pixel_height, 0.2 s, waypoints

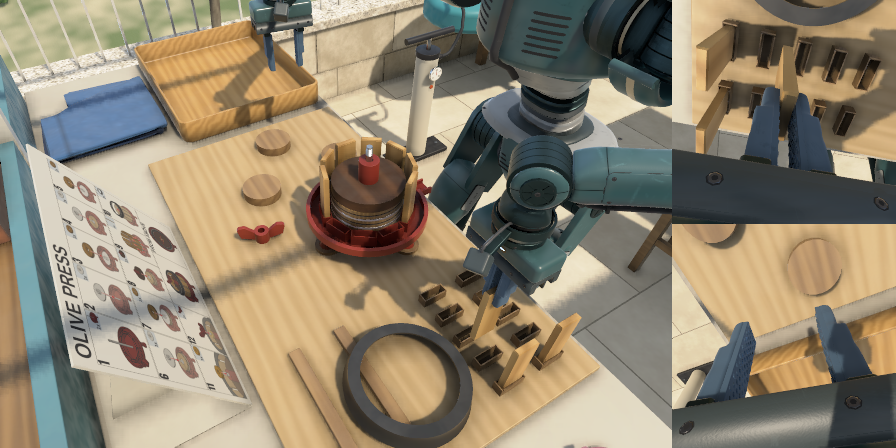R -109 472 929, 0 100 0, -94 0 -35, 47. L 210 534 390, 0 100 -1, -50 1 87, 9. Base. Camera 694, -1 71 70, 100 1 0

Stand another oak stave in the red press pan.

R284060221 L475259185500500500491 B500500500
